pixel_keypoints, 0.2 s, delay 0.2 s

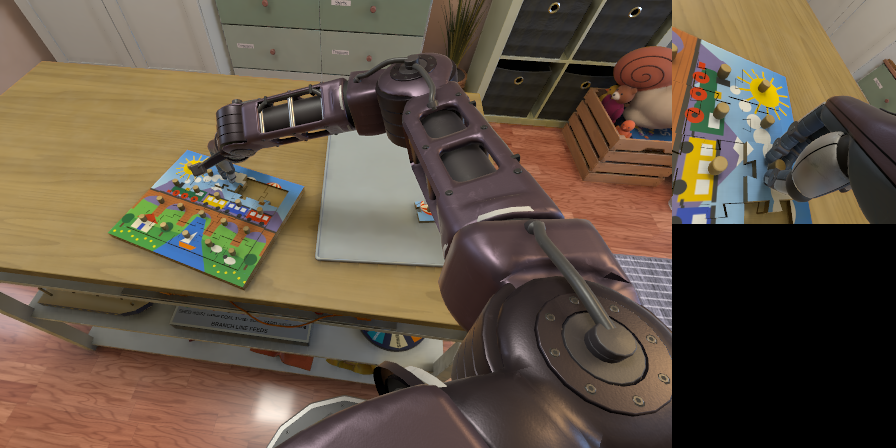R -219 -100 676, -4 57 82, -60 -67 44, 5, tips 12 30 104, 20 46 106, 5 48 105, -9 35 51, -18 33 46. Base. Head -34 55. Camera 534, 0 -57 -82

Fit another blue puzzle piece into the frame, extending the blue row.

R379362513396435513391426509t500505499i499496499m500498499r500500500l500500500 B500500500
